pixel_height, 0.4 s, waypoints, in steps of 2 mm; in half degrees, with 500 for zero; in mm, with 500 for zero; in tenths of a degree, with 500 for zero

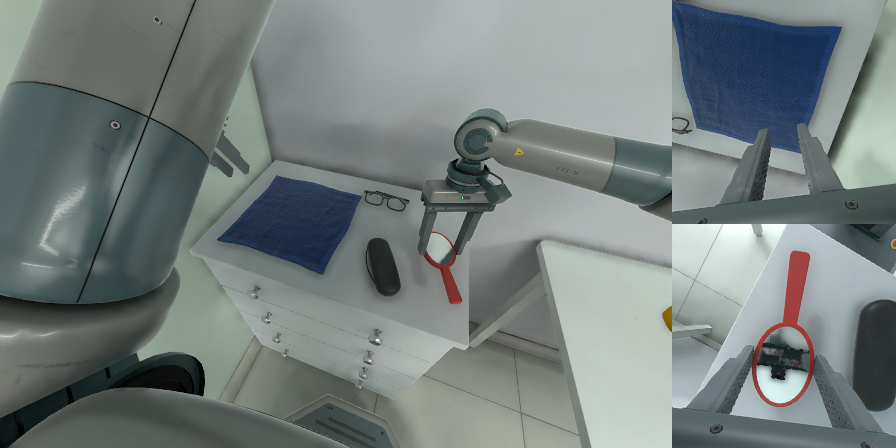R 238 455 347, 0 99 -15, -100 0 -1, 73. L -236 338 492, 27 92 30, -96 25 10, 33. Base. Camera 1353, 0 73 68, 100 0 0

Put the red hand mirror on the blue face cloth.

R409230462499552500493 L232180497504551514500 B500500500
